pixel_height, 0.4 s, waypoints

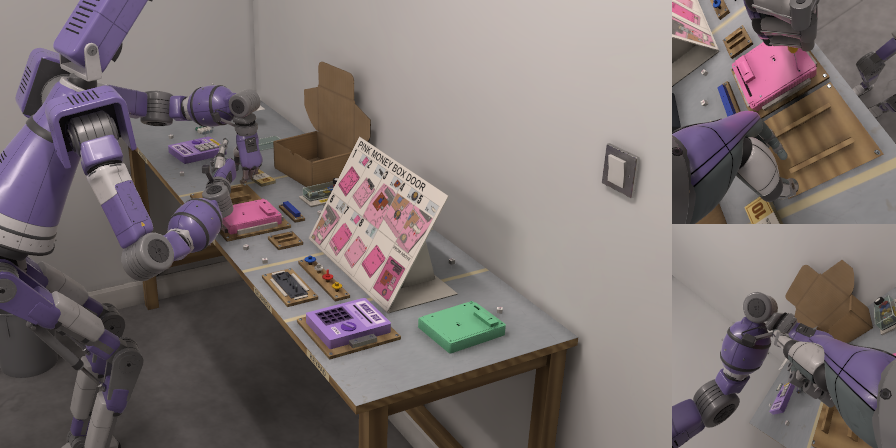R -359 963 2384, -67 -1 74, 74 -10 67, 0, tips 66 95 80, 23 44 59, 6 42 51, -12 41 47. L -282 1053 2502, -30 82 49, -43 -57 70, 18, tips 15 -24 124, 15 -70 125, 7 -43 74, -10 -40 66. Base. Camera 1122, 0 44 90, 100 0 0

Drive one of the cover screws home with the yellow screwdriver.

R206160156501507504500t499501500i500504497m499504502r500503499 L239173068500500500501t500500500i500501500m500500500r500500499 B500500500
